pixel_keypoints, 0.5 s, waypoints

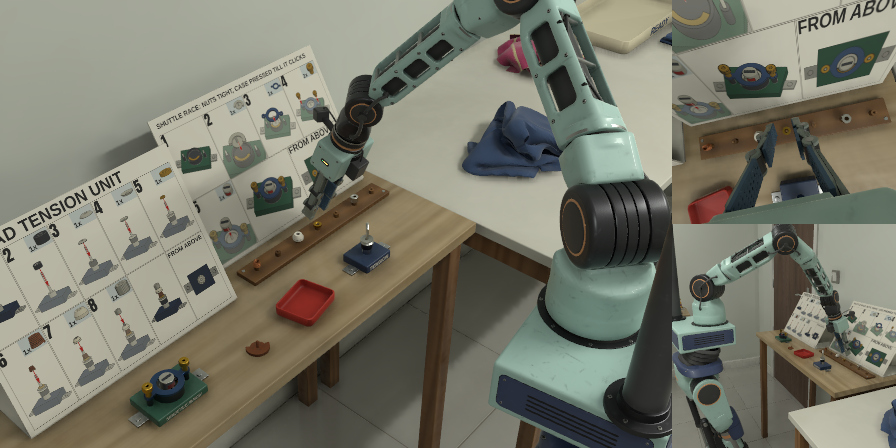R -35 -39 1671, -30 60 74, 63 -46 63, 29. Base. Camera 1035, 0 -80 -60

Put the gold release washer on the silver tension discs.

R500430511473497511489479511 B500500500
